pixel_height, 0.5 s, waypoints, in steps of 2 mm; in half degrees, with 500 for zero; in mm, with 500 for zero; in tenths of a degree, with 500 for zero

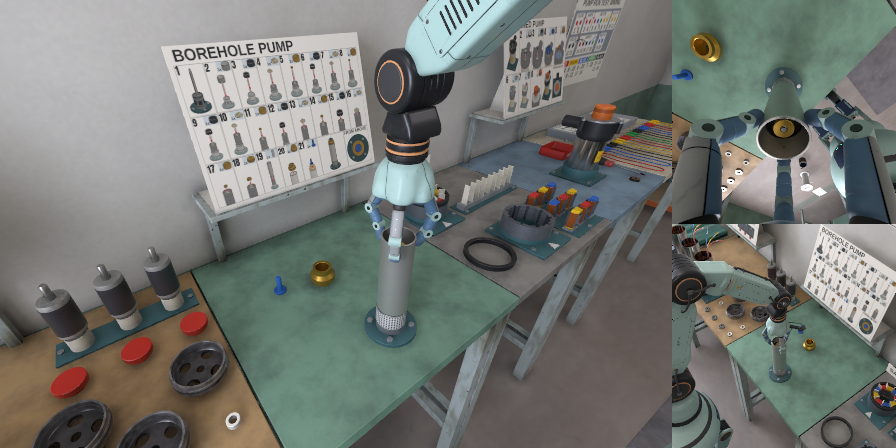R 95 325 439, 0 100 0, 69 0 -72, 52, tips 0 -34 146, 29 17 146, -30 17 147. Base. Camera 1336, -2 55 84, 100 3 0

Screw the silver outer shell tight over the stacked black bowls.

R397240506500474500509t500495500i504503500m496502500 B500500500
